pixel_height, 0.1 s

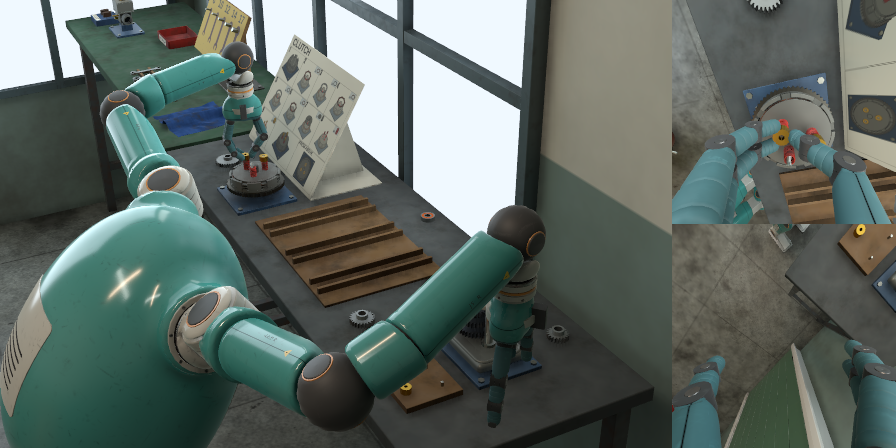R 204 845 1064, 0 100 1, 37 -1 93, 126, tips 0 -75 146, 12 74 147, -12 74 147. L -248 961 2094, 0 100 0, 98 0 17, 8, tips 0 13 145, 12 -12 146, -12 -13 146. Base. Camera 1070, -2 49 87, 100 4 0

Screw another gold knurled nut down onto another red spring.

R506380225500500500500 L245152109500556500492t500486494i500507497m500510496 B500500500
